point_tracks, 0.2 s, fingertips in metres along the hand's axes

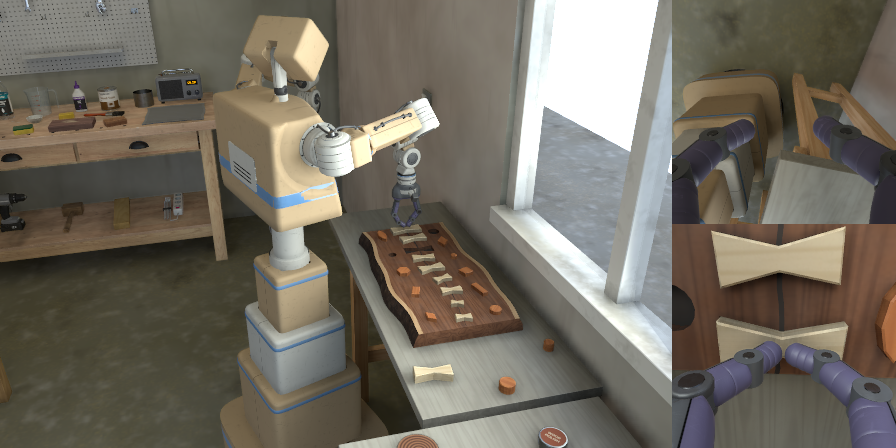R 229 -3 2045, 4 89 45, -98 13 -17, 1, tips 0 -10 145, 0 8 145. L -91 -241 2338, 3 89 45, 88 -23 40, 40, tips 0 29 146, 0 -28 146. Base. Camera 996, -4 -89 -45
0: (405.2, 188.6, 1.992)
1: (407.9, 221.8, 2.047)
2: (401.7, 222.6, 2.044)
3 thumb: (0.000, -0.010, 0.145)
4 index: (0.000, 0.008, 0.145)
10: (309.1, 128.0, 2.284)
11: (317.9, 157.3, 2.350)
12: (303.5, 160.4, 2.326)
13 thumb: (0.000, 0.029, 0.146)
14 index: (0.000, -0.028, 0.146)
base: (0.000, 0.000, 0.000)

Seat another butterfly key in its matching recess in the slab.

0: (406.0, 189.8, 1.963)
1: (413.3, 223.2, 2.019)
2: (397.6, 224.6, 2.014)
3 thumb: (0.000, -0.024, 0.146)
4 index: (0.000, 0.023, 0.146)
10: (308.7, 128.0, 2.283)
11: (317.5, 157.2, 2.349)
12: (303.1, 160.3, 2.325)
13 thumb: (0.000, 0.028, 0.146)
14 index: (0.000, -0.028, 0.147)
